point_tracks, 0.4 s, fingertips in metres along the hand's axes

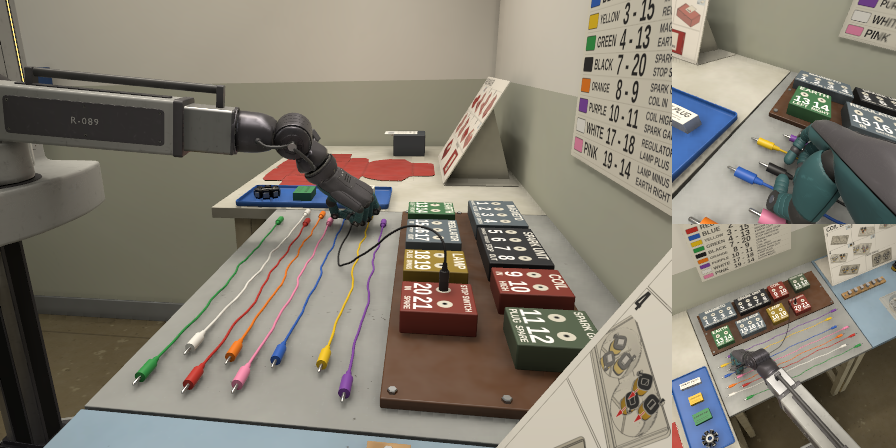R 35 -5 1035, 0 74 67, 98 13 -13, 2, tips 18 32 103, 18 63 104, 6 36 86, -9 31 78, -18 32 69. Base. Camera 314, -2 -95 -30
0: (353.8, 173.4, 0.955)
1: (346.7, 219.9, 1.037)
2: (357.5, 221.3, 1.034)
3 thumb: (0.018, 0.032, 0.103)
4 index: (0.018, 0.063, 0.104)
5 middle: (0.006, 0.036, 0.086)
6 ring: (-0.009, 0.031, 0.078)
7 little: (-0.018, 0.032, 0.069)
base: (0.000, 0.000, 0.000)

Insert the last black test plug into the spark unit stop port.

0: (353.6, 181.2, 0.959)
1: (347.2, 227.0, 1.041)
2: (357.1, 228.3, 1.038)
3 thumb: (0.018, 0.034, 0.104)
4 index: (0.019, 0.060, 0.104)
5 middle: (0.006, 0.037, 0.087)
7 little: (-0.017, 0.032, 0.070)
